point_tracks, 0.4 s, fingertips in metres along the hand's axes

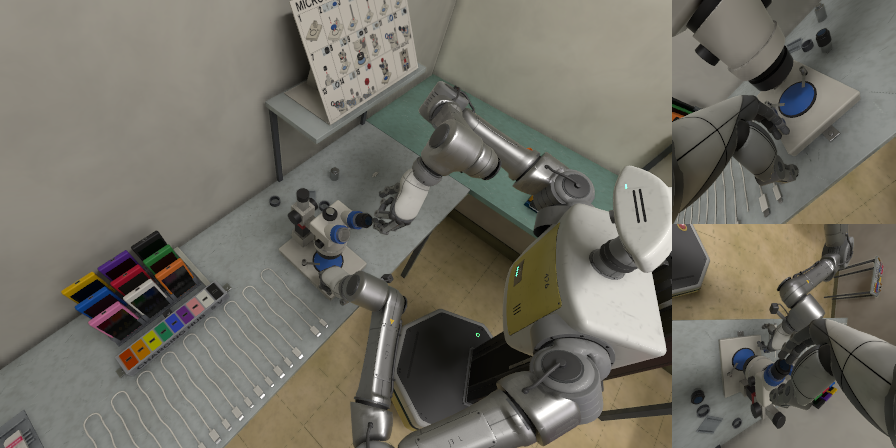R 111 -38 812, -50 2 86, -20 97 -13, 50, tips 13 17 134, 25 83 136, 7 84 136, -11 44 68. L 1 199 991, -6 61 79, 62 64 -45, 51, tips 13 -17 134, 25 -85 136, 7 -85 135, -11 -43 72. Base. Camera 995, 7 -55 -83
0: (417.1, 204.1, 0.708)
1: (384.0, 193.2, 0.816)
2: (378.8, 221.6, 0.807)
3 thumb: (0.013, 0.017, 0.134)
4 index: (0.025, 0.083, 0.136)
5 middle: (0.007, 0.084, 0.136)
6 ring: (-0.011, 0.044, 0.068)
10: (338.2, 270.7, 0.896)
11: (343.0, 300.2, 0.975)
12: (328.0, 282.3, 1.007)
13 thumb: (0.013, -0.017, 0.134)
14 index: (0.025, -0.085, 0.136)
15 middle: (0.007, -0.085, 0.135)
16 ring: (-0.011, -0.043, 0.072)
base: (0.000, 0.000, 0.000)

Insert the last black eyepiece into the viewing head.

0: (414.5, 168.0, 0.735)
1: (393.0, 169.2, 0.857)
2: (384.3, 195.1, 0.839)
3 thumb: (0.013, 0.016, 0.134)
4 index: (0.025, 0.085, 0.136)
5 middle: (0.007, 0.085, 0.136)
6 ring: (-0.011, 0.044, 0.071)
10: (359.1, 257.4, 0.923)
11: (366.9, 281.9, 1.012)
12: (347.8, 268.6, 1.036)
14 index: (0.025, -0.084, 0.136)
16 ring: (-0.011, -0.043, 0.071)
